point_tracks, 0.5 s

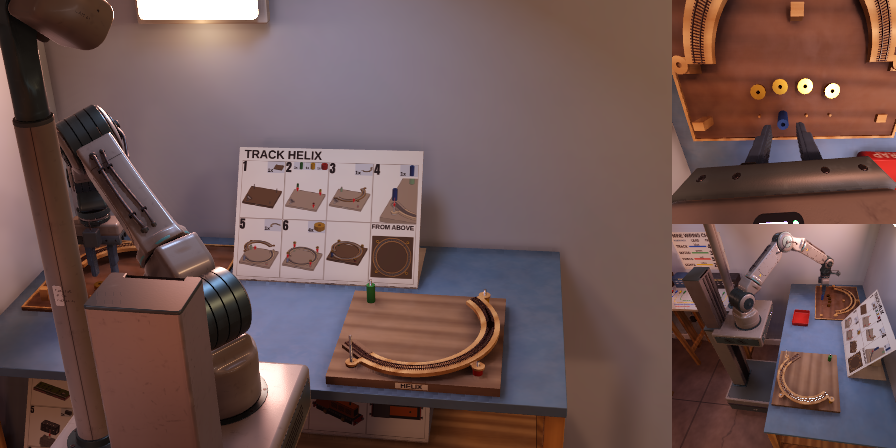R -500 99 2052, 6 90 43, 99 0 -13, 33. Base. Camera 1039, -5 -90 -44
0: (94.6, 219.0, 2.000)
1: (92.2, 268.9, 2.056)
2: (115.8, 269.0, 2.049)
base: (0.000, 0.000, 0.000)

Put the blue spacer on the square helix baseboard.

0: (96.9, 235.2, 2.017)
1: (94.5, 284.3, 2.072)
2: (118.0, 284.3, 2.065)
